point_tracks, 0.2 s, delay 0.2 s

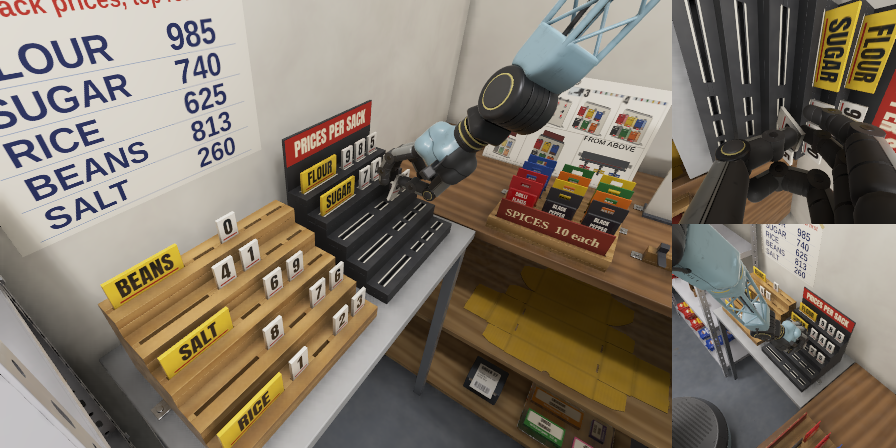R 148 -85 763, -45 36 82, -61 -79 1, 0, tips 0 5 166, 30 33 179, 0 28 179, -30 -25 119. Camera 1364, 1 -80 -61
0: (443.1, 154.3, 0.665)
1: (406.9, 186.9, 0.763)
2: (401.2, 179.6, 0.763)
3: (0.000, 0.005, 0.166)
4: (0.030, 0.033, 0.179)
5: (0.000, 0.028, 0.179)
6: (-0.030, -0.025, 0.119)

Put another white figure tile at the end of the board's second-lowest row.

0: (461.0, 162.9, 0.698)
1: (432.0, 186.1, 0.811)
2: (425.7, 180.0, 0.810)
3: (0.000, 0.006, 0.165)
4: (0.030, 0.034, 0.179)
5: (0.000, 0.024, 0.179)
